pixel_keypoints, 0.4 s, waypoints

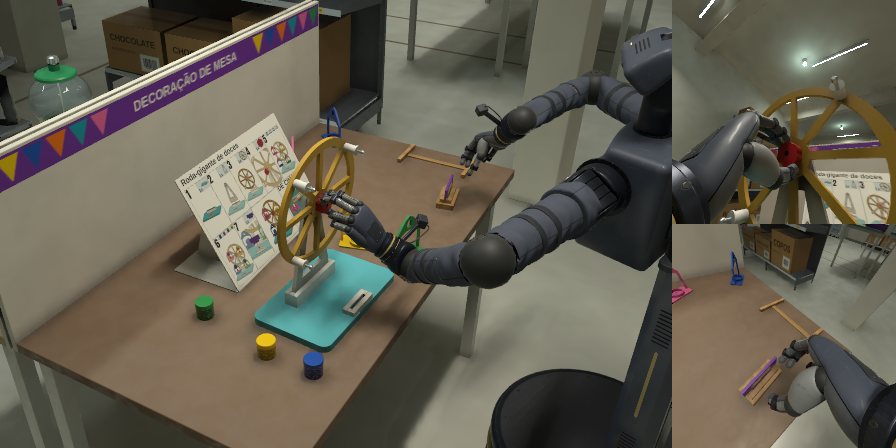R 367 -160 1971, -45 80 39, -3 -45 89, 50, tips 15 14 124, 24 79 126, 6 79 125, -10 40 66, -21 39 60. L -15 -39 1523, -85 -30 43, 21 56 81, 35, tips 16 -22 124, 24 -71 125, 7 -72 125, -10 -40 65, -21 -39 59. Base. Camera 1049, 0 -84 -54

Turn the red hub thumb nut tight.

R654358500633421498628405502t499500500i500501500m500500500r500500500l500500499 L541497500493480494491461506t501480495i499510498m499510497r500500495l501499496 B500500500
